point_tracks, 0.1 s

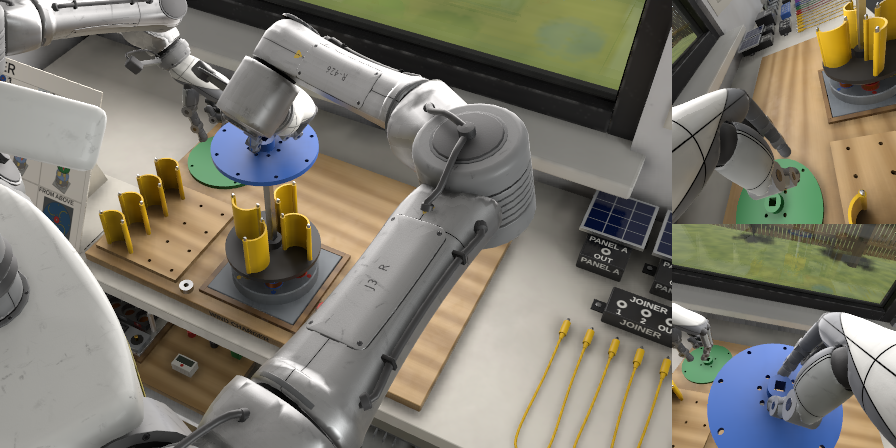R -103 -128 1183, -32 44 84, 63 -56 54, 14, tips 15 29 134, 17 69 135, 7 49 67, -11 46 60. L -228 -162 1481, -2 81 58, -99 -11 11, 6, tips 16 -34 134, 17 -67 136, 7 -47 80, -11 -43 71. Camera 1086, 0 -70 -72
0: (286.9, 88.2, 1.083)
1: (256.8, 141.7, 1.174)
2: (272.2, 130.3, 1.192)
3: (0.015, 0.029, 0.134)
4: (0.017, 0.069, 0.135)
5: (0.007, 0.049, 0.067)
6: (-0.011, 0.046, 0.060)
10: (206.2, 74.6, 1.411)
11: (203.8, 133.9, 1.482)
12: (217.6, 135.3, 1.479)
13: (0.016, -0.034, 0.134)
14: (0.017, -0.067, 0.136)
15: (0.007, -0.047, 0.080)
16: (-0.011, -0.043, 0.071)

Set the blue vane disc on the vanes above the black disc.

0: (286.5, 94.0, 1.091)
1: (259.5, 144.6, 1.185)
2: (268.7, 137.8, 1.196)
3: (0.016, 0.051, 0.127)
4: (0.020, 0.047, 0.127)
5: (0.007, 0.048, 0.068)
10: (206.2, 74.6, 1.410)
11: (203.9, 134.0, 1.482)
12: (217.6, 135.3, 1.479)
14: (0.017, -0.067, 0.135)
15: (0.007, -0.048, 0.080)
